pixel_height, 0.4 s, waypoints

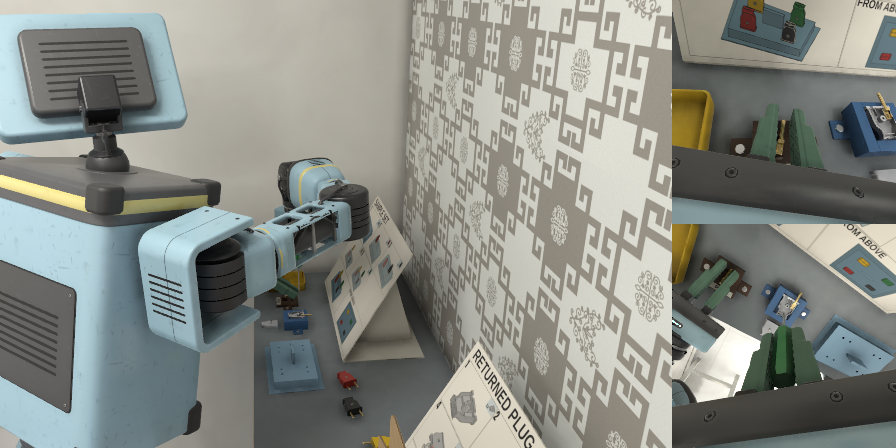R -90 628 1449, 0 100 -1, 79 -1 -62, 18. L -112 777 1553, 85 53 -8, -10 1 -100, 13. Base. Camera 812, 0 35 94, 100 -1 0

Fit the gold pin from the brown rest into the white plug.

R298256184500500500482 L292291035500499500487 B500500500
